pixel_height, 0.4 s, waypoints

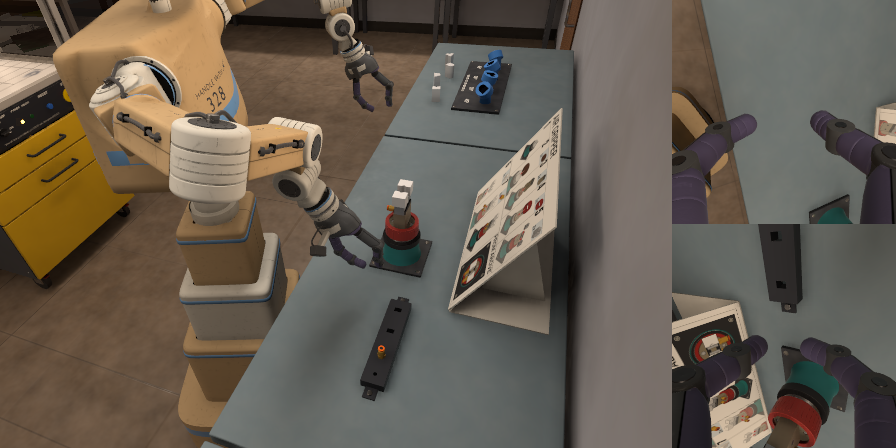R 16 650 656, 49 87 -3, -78 45 44, 24, tips 0 -20 146, 0 20 147. L 76 600 1221, 40 91 -4, 84 -39 -38, 40, tips 0 28 146, 0 -28 147. Base. Camera 780, -5 64 77, 100 7 0

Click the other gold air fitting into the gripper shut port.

R371299114545568476500t500500501i500500501 L378103180500500500501i500500500 B500500500
